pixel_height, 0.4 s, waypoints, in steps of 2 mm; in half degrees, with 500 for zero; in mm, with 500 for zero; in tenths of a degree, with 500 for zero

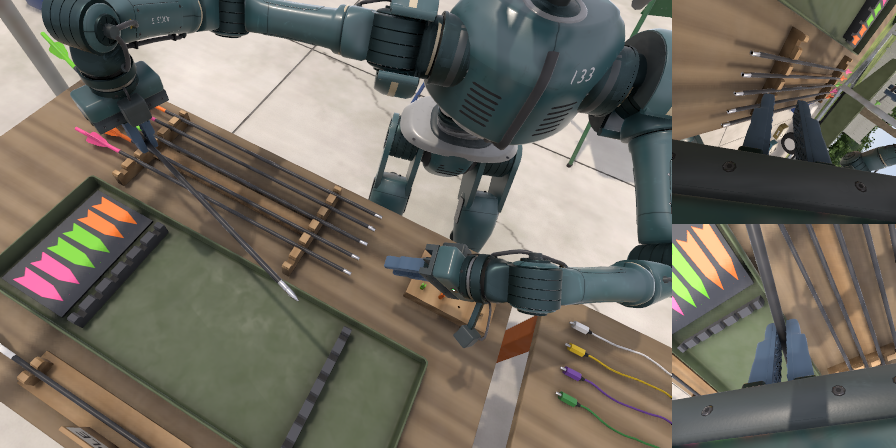R -277 498 427, 0 100 0, 71 0 71, 7. L 152 562 245, -69 62 37, -65 -76 6, 20. Base. Camera 1517, 8 87 49, 100 -9 0

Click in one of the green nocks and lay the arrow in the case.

R145141510500564499493 L423276445449520431500 B500500500
